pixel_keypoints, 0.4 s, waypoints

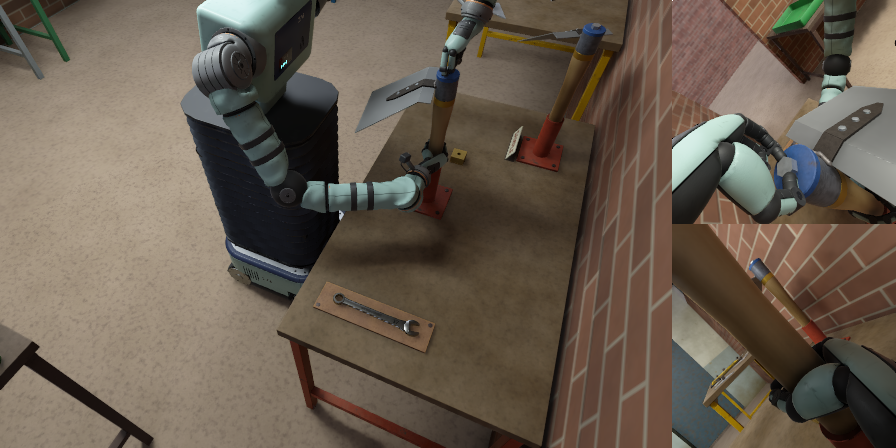R 258 -223 1208, -6 -78 63, 100 -6 1, 0, tips 13 39 101, 18 47 103, 4 38 103. L 255 -339 1000, 3 62 78, 58 -65 49, 6, tips 14 -26 90, 15 -53 92, 6 -38 53. Base. Camera 1657, -3 -62 -78

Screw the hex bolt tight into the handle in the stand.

R602424499590376499597376499t499509496i500496499m500497499 L622197499616273495608277503t502489495i502512494m500500501 B500500500
